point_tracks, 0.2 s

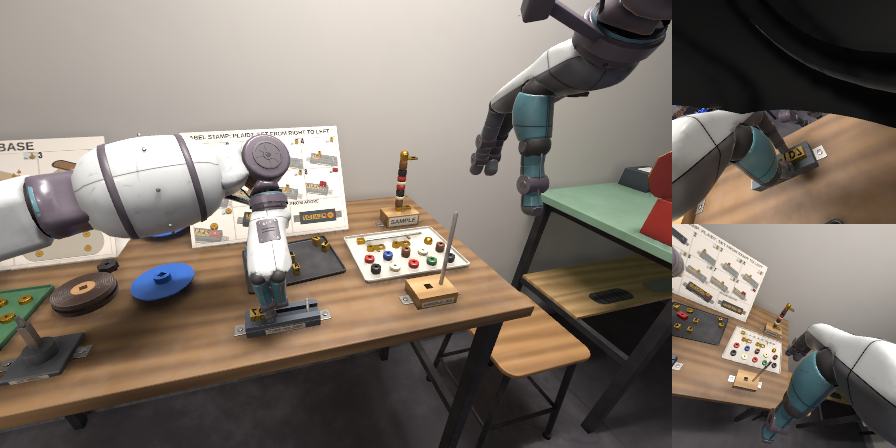R 231 -60 406, 0 88 48, 3 -48 88, 119, tips 21 -14 152, 30 130 154, 6 130 155. L -115 145 522, -1 88 47, -31 -45 84, 5, tips 21 -40 153, 24 -74 155, 9 -56 79. Camera 424, 0 -88 -48
0: (530.3, 82.6, 0.348)
1: (530.6, 199.7, 0.345)
2: (482.0, 163.8, 0.467)
3: (0.021, -0.014, 0.152)
4: (0.030, 0.130, 0.154)
5: (0.006, 0.130, 0.155)
10: (262.5, 247.9, 0.466)
11: (269.0, 300.4, 0.533)
12: (270.8, 309.9, 0.512)
13: (0.021, -0.040, 0.153)
14: (0.024, -0.074, 0.155)
15: (0.009, -0.056, 0.079)

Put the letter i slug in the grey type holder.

0: (530.3, 82.7, 0.349)
1: (530.6, 199.7, 0.345)
2: (481.9, 163.8, 0.467)
10: (262.1, 245.2, 0.463)
11: (268.6, 298.2, 0.530)
12: (270.5, 307.8, 0.509)
14: (0.024, -0.075, 0.155)
15: (0.009, -0.056, 0.078)
